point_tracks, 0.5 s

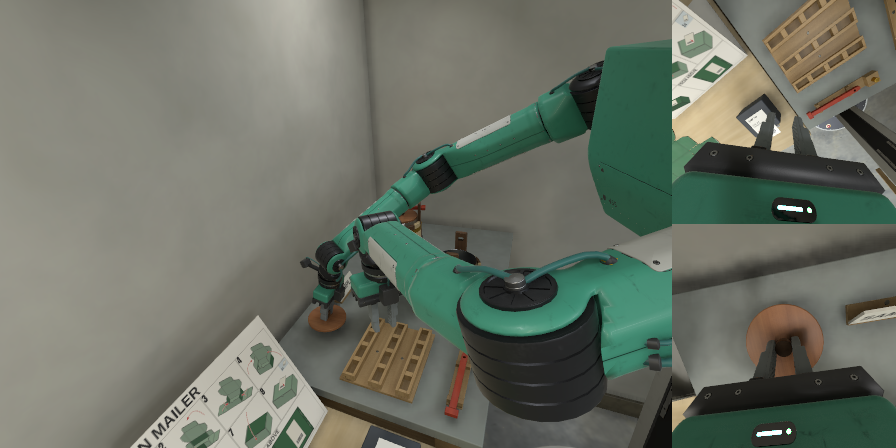R -28 268 1100, -8 85 52, 45 -44 78, 23. L 98 202 749, 11 89 43, 94 -23 24, 26. Base. Camera 770, -11 -89 -44
0: (328.4, 281.4, 1.037)
1: (322.4, 316.5, 1.083)
2: (329.0, 307.5, 1.116)
10: (379.6, 272.4, 0.697)
11: (393.0, 318.1, 0.754)
12: (372.5, 324.6, 0.743)
base: (0.000, 0.000, 0.000)

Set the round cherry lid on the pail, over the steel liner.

0: (365.2, 247.4, 1.013)
1: (359.1, 282.5, 1.067)
2: (361.7, 278.7, 1.083)
10: (380.3, 271.8, 0.697)
11: (393.6, 317.5, 0.755)
12: (373.1, 324.0, 0.744)
